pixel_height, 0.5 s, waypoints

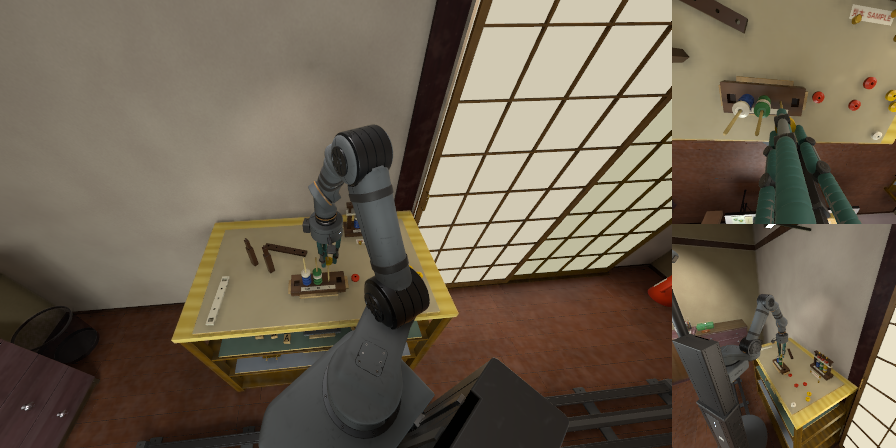R -29 694 529, 0 100 0, 60 0 80, 32. Base. Camera 865, 0 70 71, 100 0 0

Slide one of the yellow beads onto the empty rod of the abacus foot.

R328275069500500500469
